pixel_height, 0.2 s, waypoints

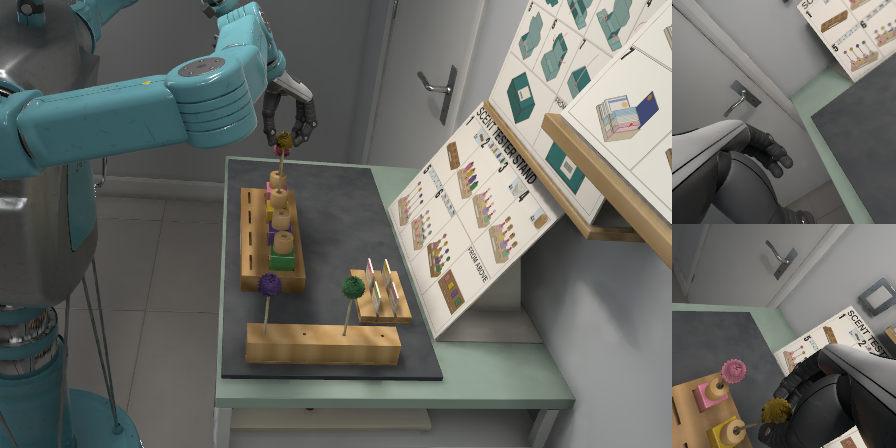R -26 502 1105, -3 100 -4, 84 5 53, 27, tips 16 26 125, 20 69 126, 4 68 125. L -124 502 1429, -1 100 0, -96 -1 -29, 50, tips 15 -14 124, 24 -79 125, 6 -79 125. Base. Camera 715, 7 52 85, 99 -13 0

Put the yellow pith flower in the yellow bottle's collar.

R282149189500500500485t500504499i500499500m500497499 L248070213500500500499t500500500i500500500m500501500
